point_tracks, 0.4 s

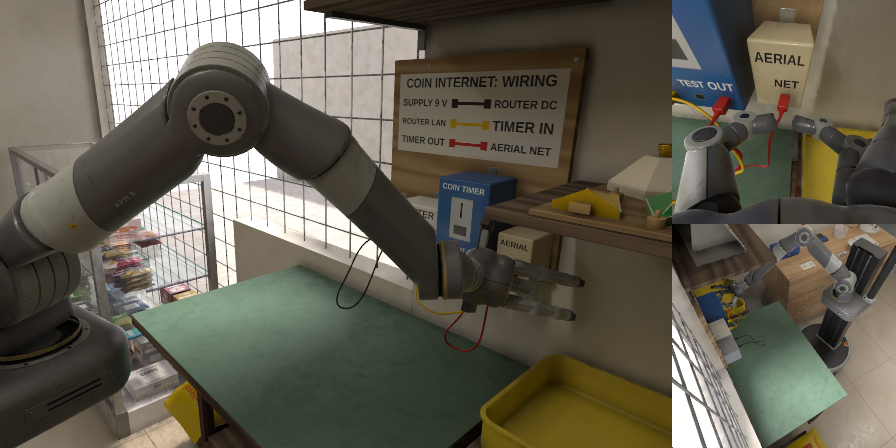R 333 109 904, 64 14 75, 73 19 -66, 19, tips 0 -22 157, 30 125 156, 0 20 160, -30 125 157. Camera 1384, 0 -96 -27
0: (479.8, 275.3, 0.814)
1: (495.4, 276.1, 0.916)
2: (514.5, 281.5, 0.891)
3: (0.000, -0.022, 0.157)
4: (0.030, 0.125, 0.156)
5: (0.000, 0.020, 0.160)
6: (-0.030, 0.125, 0.157)

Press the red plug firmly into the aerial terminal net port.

0: (480.5, 275.5, 0.816)
1: (496.2, 276.4, 0.919)
2: (515.2, 281.8, 0.893)
3: (0.000, -0.022, 0.158)
4: (0.030, 0.124, 0.157)
5: (0.000, 0.020, 0.159)
